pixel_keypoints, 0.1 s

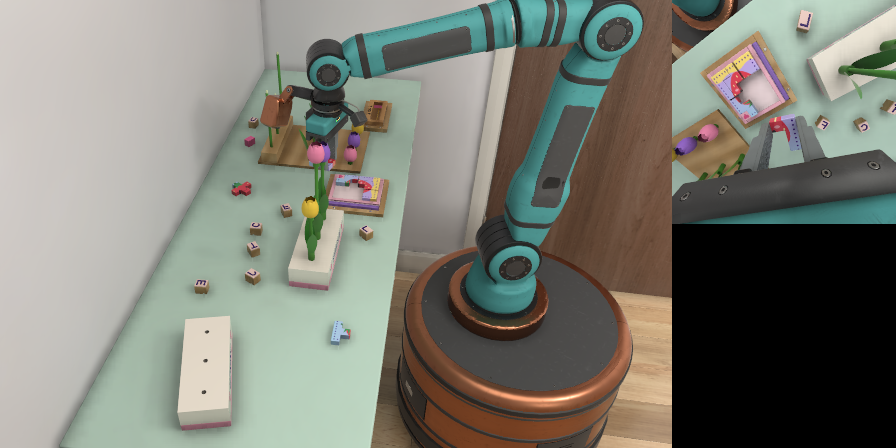R -18 -143 1479, -1 78 63, -45 56 -70, 33. Base. Camera 949, 0 -78 -63

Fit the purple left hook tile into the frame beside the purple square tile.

R519360531519420528515437530 B500500500
